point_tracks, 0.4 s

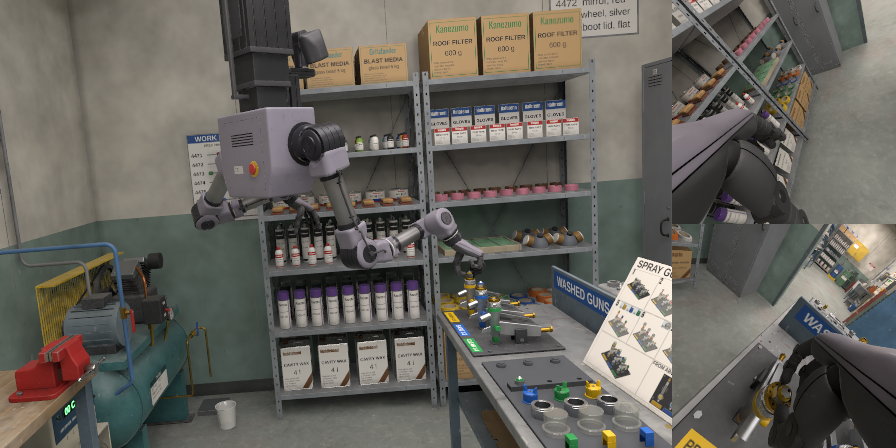R 446 176 1811, 5 99 12, 99 -6 9, 13, tips 15 26 108, 23 65 109, 5 43 70, -12 42 61, -27 38 56. L -119 19 2258, 8 99 13, -76 14 -64, 96, tips 15 12 123, 26 -105 124, 5 -106 125, -16 -106 122, -40 -102 103. Base. Camera 583, -8 -99 -13
0: (468.5, 240.3, 1.797)
1: (464.5, 276.3, 1.809)
2: (474.1, 275.6, 1.812)
3: (0.015, 0.026, 0.108)
4: (0.023, 0.065, 0.109)
5: (0.005, 0.043, 0.070)
6: (-0.012, 0.042, 0.061)
7: (-0.027, 0.038, 0.056)
10: (303.8, 198.8, 2.243)
11: (295.1, 229.7, 2.221)
12: (317.2, 225.6, 2.295)
13: (0.015, 0.012, 0.123)
14: (0.026, -0.105, 0.124)
15: (0.005, -0.106, 0.125)
16: (-0.016, -0.106, 0.122)
17: (-0.040, -0.102, 0.103)
base: (0.000, 0.000, 0.000)

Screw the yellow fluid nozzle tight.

0: (468.8, 240.2, 1.801)
1: (468.0, 276.8, 1.801)
2: (472.0, 274.9, 1.826)
3: (0.015, 0.027, 0.108)
4: (0.022, 0.065, 0.109)
5: (0.005, 0.043, 0.074)
6: (-0.012, 0.041, 0.066)
7: (-0.027, 0.038, 0.060)
10: (303.9, 198.8, 2.243)
11: (295.1, 229.7, 2.221)
12: (317.2, 225.5, 2.295)
